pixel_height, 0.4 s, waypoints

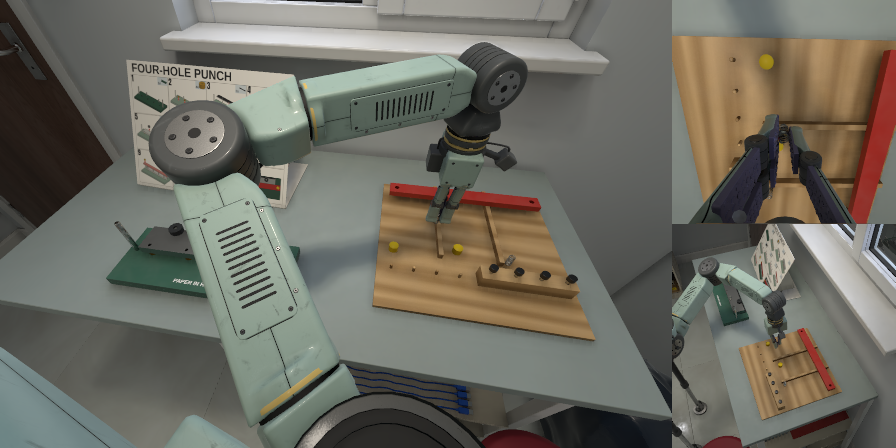R 199 393 404, 0 100 1, 16 -1 99, 10. Base. Camera 504, 0 73 69, 100 0 0

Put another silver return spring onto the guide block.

R360214112499500501498 B500500500
